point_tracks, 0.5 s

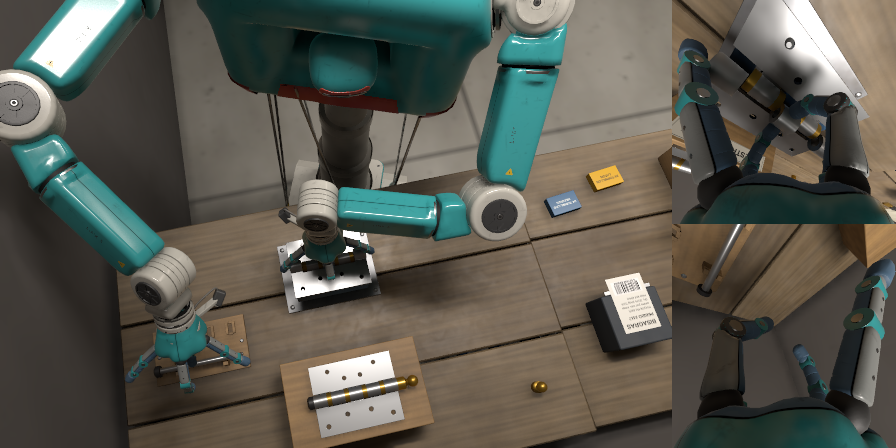R -243 250 854, 1 81 59, 18 57 -80, 35, tips 0 -24 123, 92 0 112, 0 24 123, -96 0 109. L -17 75 1028, 6 49 87, -20 -85 49, 17, tips 0 16 112, 89 0 114, 0 -15 112, -89 0 114. Base. Camera 1943, 0 -32 -95
0: (176.0, 322.4, 0.784)
1: (190.8, 359.1, 0.876)
2: (189.3, 385.7, 0.832)
3: (0.000, -0.024, 0.123)
4: (0.092, 0.000, 0.112)
5: (0.000, 0.024, 0.123)
6: (-0.096, 0.000, 0.109)
10: (321.5, 232.1, 0.923)
11: (324.8, 251.9, 1.037)
12: (328.3, 268.3, 1.019)
13: (0.000, 0.016, 0.112)
14: (0.089, 0.000, 0.114)
15: (0.000, -0.015, 0.112)
16: (-0.089, 0.000, 0.114)
base: (0.000, 0.000, 0.000)

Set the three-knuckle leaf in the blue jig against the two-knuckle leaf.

0: (176.1, 322.4, 0.784)
1: (190.9, 359.0, 0.876)
2: (189.3, 385.8, 0.832)
4: (0.095, 0.000, 0.109)
6: (-0.095, 0.000, 0.109)
10: (322.0, 234.8, 0.931)
11: (325.4, 256.0, 1.043)
12: (327.5, 265.9, 1.032)
13: (0.000, 0.003, 0.103)
14: (0.083, 0.000, 0.118)
15: (0.000, 0.009, 0.085)
16: (-0.083, 0.000, 0.118)
